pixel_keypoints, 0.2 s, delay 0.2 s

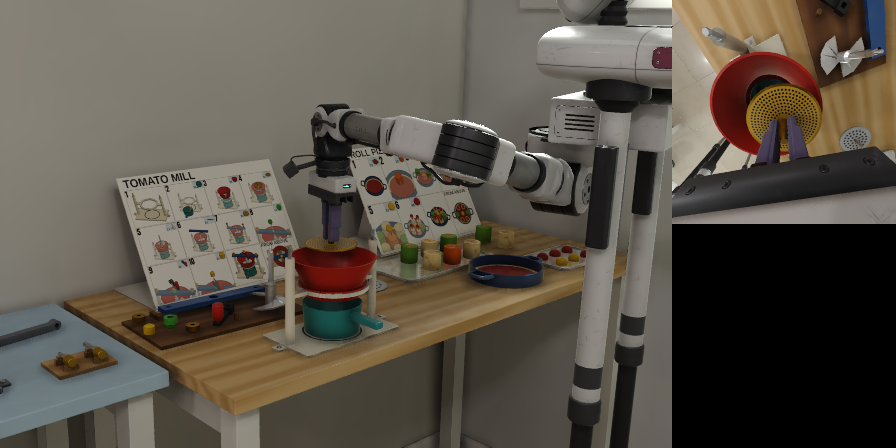R -10 20 1686, -2 97 23, -51 -21 84, 11. Base. Camera 622, 1 -97 -24

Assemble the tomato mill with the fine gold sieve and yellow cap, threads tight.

R497469492499559495493556489 B500500500
